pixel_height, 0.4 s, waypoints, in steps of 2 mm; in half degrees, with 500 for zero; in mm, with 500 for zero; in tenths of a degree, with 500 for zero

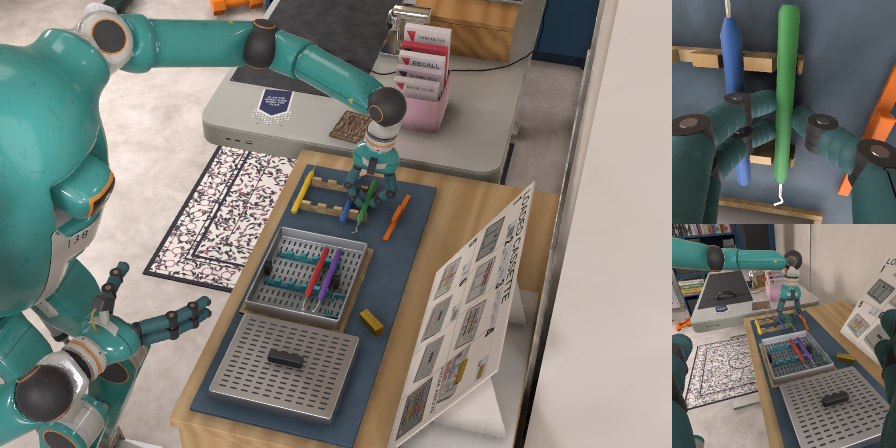R -255 1064 1009, 52 7 85, 85 1 -52, 126, tips 0 -75 146, 12 74 147, -12 74 147. L 61 1339 1519, -13 99 2, 95 13 -28, 6, tips 0 12 145, 12 -11 147, -12 -11 146. Base. Camera 2110, 0 68 73, 100 0 0

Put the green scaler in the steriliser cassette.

R159289523 L366190397500500500494t500490496i500509497m500508497 B500500500
